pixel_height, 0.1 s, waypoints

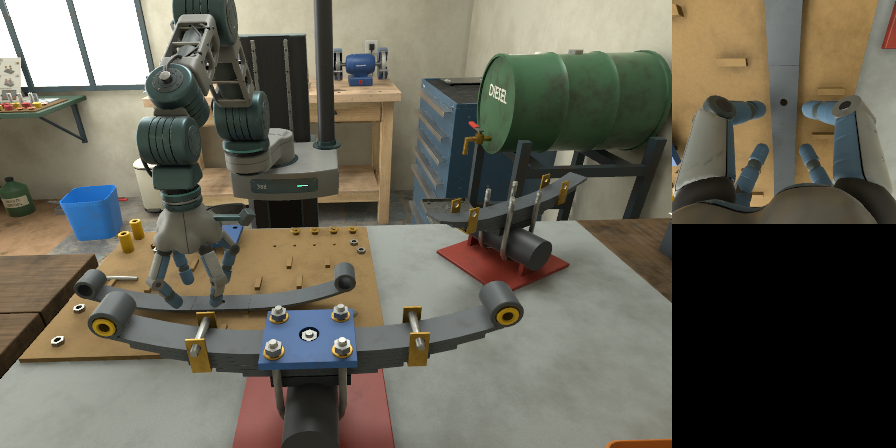R -245 429 589, 0 100 0, -69 0 -72, 71, tips 0 -45 157, 45 0 157, 0 45 157, -45 0 158. Base. Camera 487, -1 46 89, 100 2 0

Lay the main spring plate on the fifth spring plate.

R202295037499500500499t500500500i501500500m500500500r499500500 B500500500
